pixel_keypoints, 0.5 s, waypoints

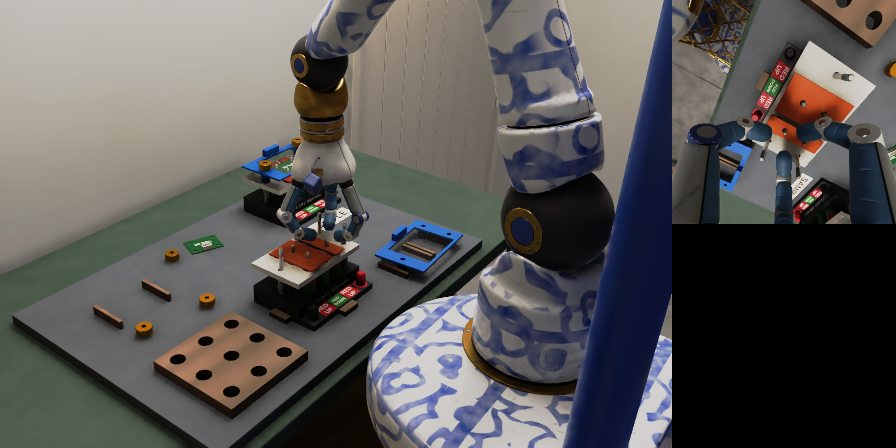R -13 17 1052, 3 91 41, -79 -23 57, 30, tips 0 -23 133, 20 12 133, -20 12 133. Base. Camera 630, 2 -88 -48

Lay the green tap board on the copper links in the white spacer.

R451360518478480524432472515t500489502i509505502m491505502 B500500500
